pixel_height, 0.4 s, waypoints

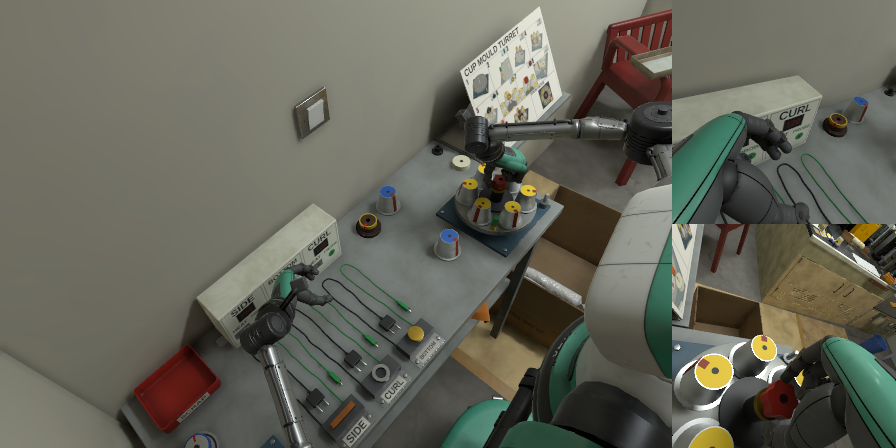R 336 877 809, 0 100 -1, 97 1 26, 29, tips 15 17 124, 15 77 126, 7 43 73, -10 40 64, -22 39 58. L -119 837 503, 61 71 35, 50 0 -87, 54, tips 15 -12 125, 24 -81 126, 7 -81 125, -10 -40 66, -22 -39 59. Base. Camera 1000, -8 78 62, 100 10 0

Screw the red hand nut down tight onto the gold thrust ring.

R500180122501413501501t500500500i500500500m500500500r500500503l500500501 L318285163500500500500t500501500i500500500r500500500l500500499 B500500500
